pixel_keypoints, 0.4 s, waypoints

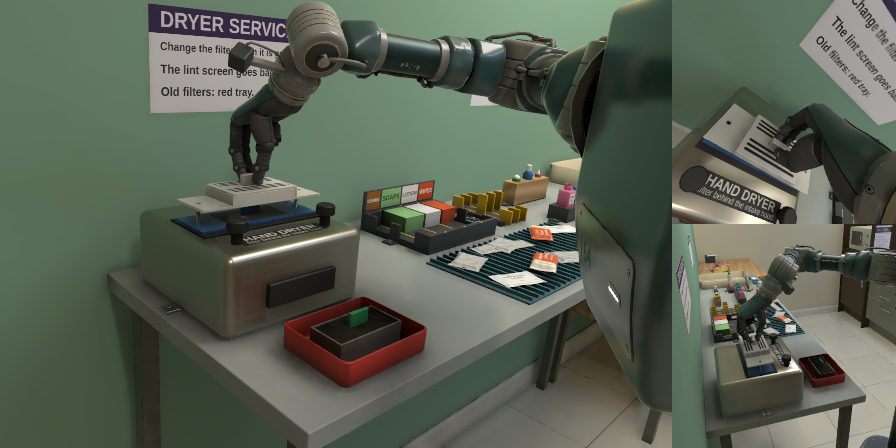R -123 -73 832, -8 95 31, -69 -28 67, 5, tips 15 36 124, 24 56 125, 6 55 125, -10 43 56, -22 42 51. Base. Camera 372, 8 -95 -30

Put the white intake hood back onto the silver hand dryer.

R419306496420432502411427498t500515495i498494498m499491496r500500500l500500500 B500500500
